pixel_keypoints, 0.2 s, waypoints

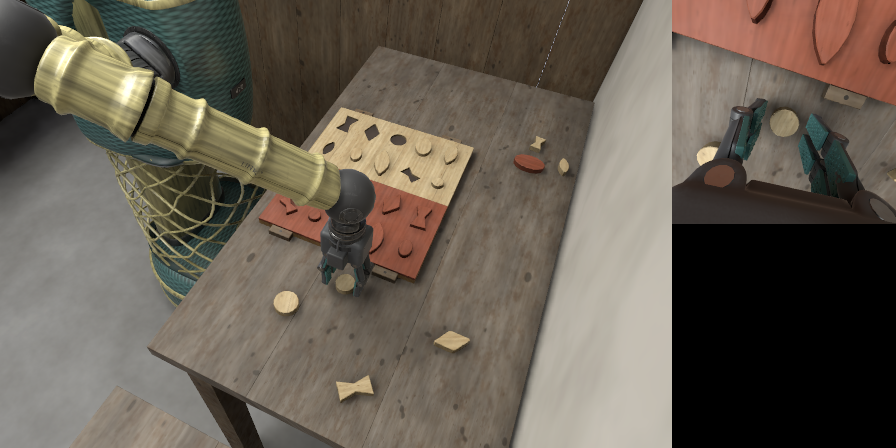R 18 101 964, 0 63 78, 90 33 -26, 54. Base. Camera 852, 0 -62 -78

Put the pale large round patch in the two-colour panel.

R510523507492569507526589507 B500500500
